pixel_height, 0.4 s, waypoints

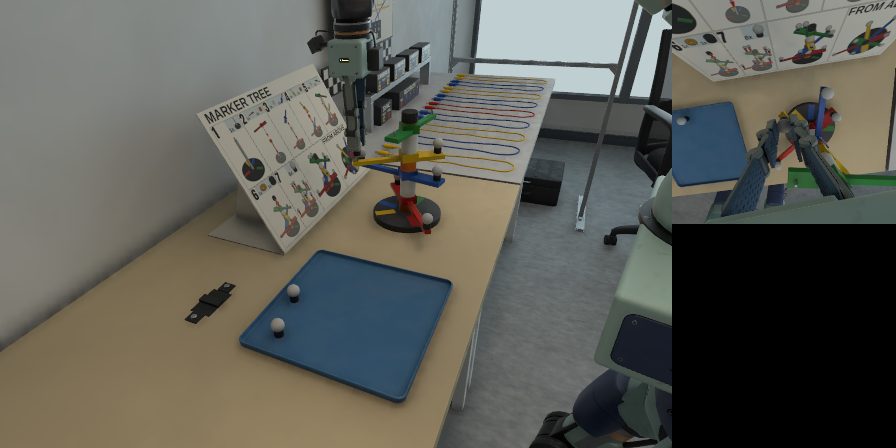R 22 304 827, 0 100 -1, 35 0 94, 19. Base. Camera 491, -3 51 86, 100 5 0

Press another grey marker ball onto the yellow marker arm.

R355142177500500500492 B500500500
